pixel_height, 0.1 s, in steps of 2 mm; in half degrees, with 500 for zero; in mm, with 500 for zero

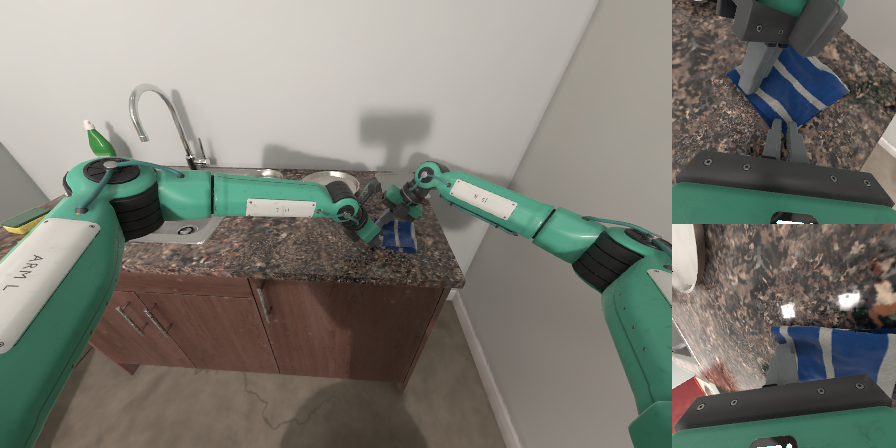R 134 449 591, -55 83 11, 81 56 -16, 0. L 113 452 515, 51 81 29, 50 0 -87, 9. Camera 1380, 0 61 79, 100 0 0

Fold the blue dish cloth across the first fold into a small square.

R378223465 L374240462500500500497
